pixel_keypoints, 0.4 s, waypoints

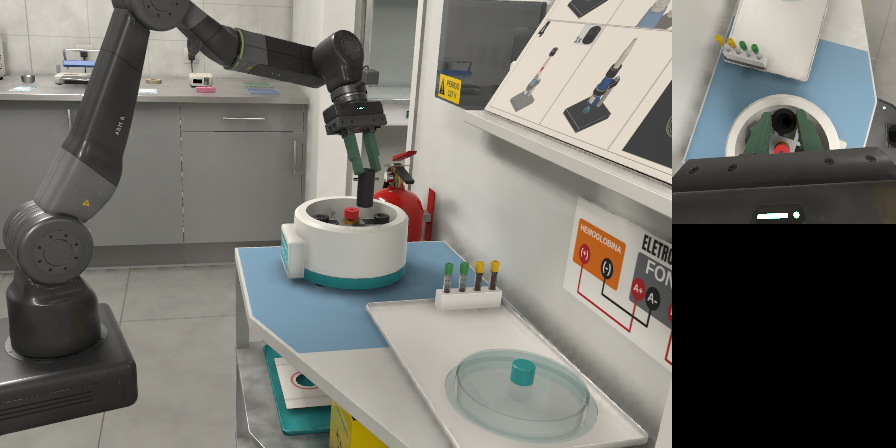R 58 -107 1253, 23 97 -11, -83 14 -54, 29. Base. Camera 532, 5 -95 -32

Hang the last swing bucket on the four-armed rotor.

R500315566522398565506401569 B500500500
